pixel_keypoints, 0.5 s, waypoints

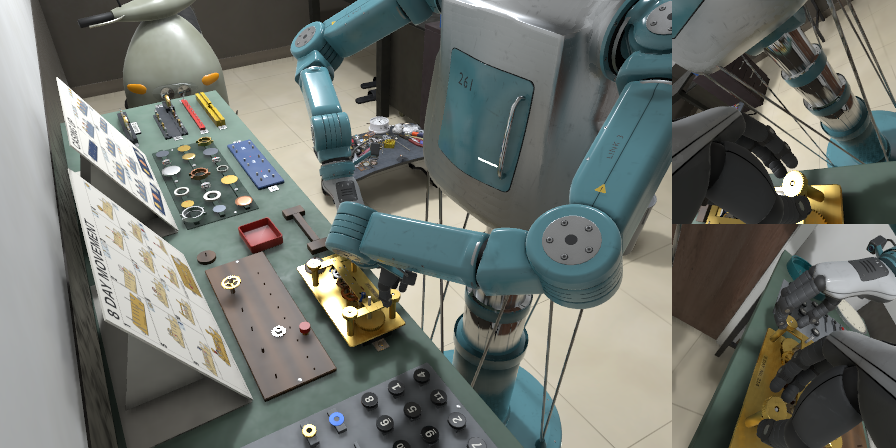R 36 44 1016, 5 80 59, 21 57 -79, 29, tips 15 25 124, 24 68 125, 6 69 125. L 98 117 912, 4 81 59, -49 53 -69, 29, tips 15 -25 124, 24 -68 125, 7 -69 126. Base. Camera 717, -4 -81 -59

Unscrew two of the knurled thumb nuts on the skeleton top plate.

R516455501528525495507543505t500500500i500500500m500500500 L557517501540600520571598482t500500500i500500500 B500500500
